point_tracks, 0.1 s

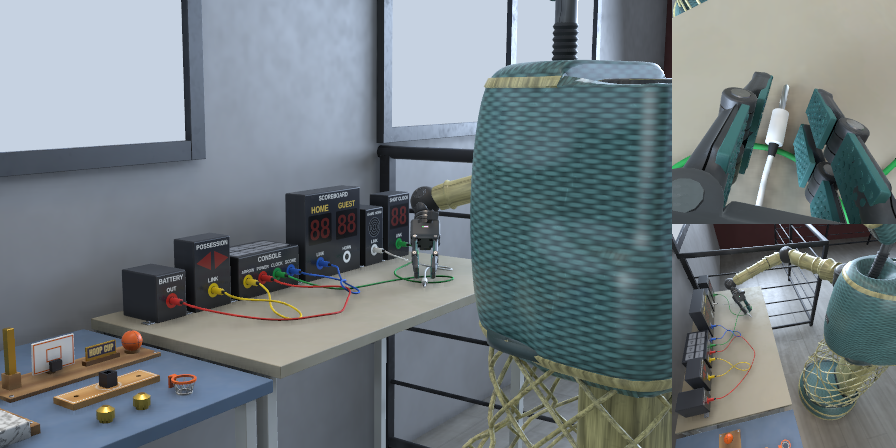R 237 117 2318, -7 79 -61, -99 -1 11, 30. Base. Camera 515, 0 -99 -15
0: (424.3, 231.3, 2.392)
1: (433.3, 267.0, 2.315)
2: (414.4, 266.8, 2.321)
base: (0.000, 0.000, 0.000)

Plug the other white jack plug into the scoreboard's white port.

0: (424.2, 235.5, 2.392)
1: (433.0, 271.4, 2.316)
2: (414.2, 271.1, 2.321)
